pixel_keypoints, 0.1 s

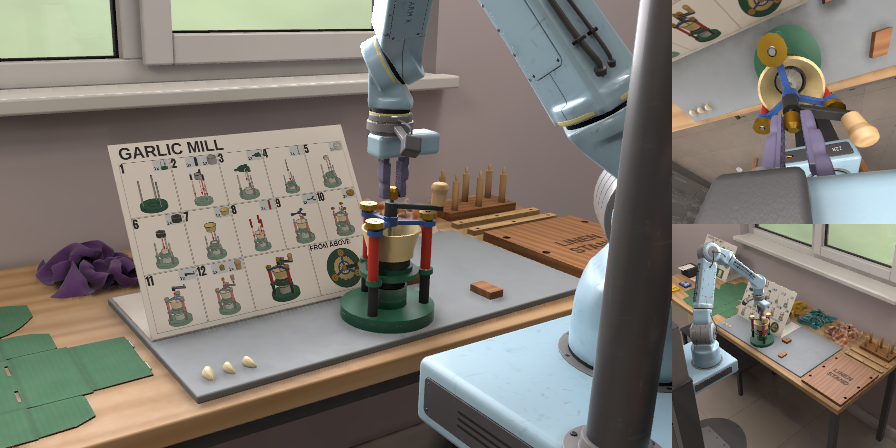R 78 -51 1128, -2 96 29, 89 -12 44, 17. Base. Camera 1252, 1 -96 -29

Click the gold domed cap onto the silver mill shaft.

R554331501543450502560447500 B500500500
